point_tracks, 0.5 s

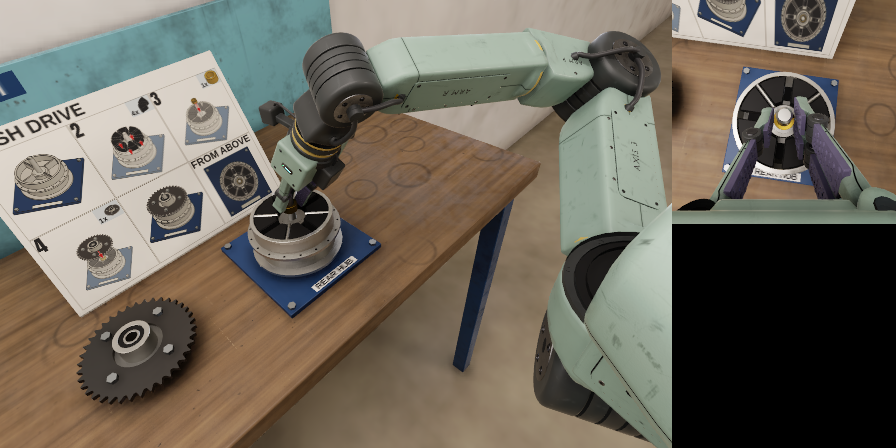R -73 -43 604, -32 42 85, 62 -58 52, 22. Base. Camera 492, -10 -73 -67
0: (308.5, 151.5, 0.502)
1: (278.5, 203.1, 0.592)
2: (297.2, 188.4, 0.615)
base: (0.000, 0.000, 0.000)

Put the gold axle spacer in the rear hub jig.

0: (309.8, 157.8, 0.509)
1: (281.4, 206.7, 0.601)
2: (296.9, 194.5, 0.620)
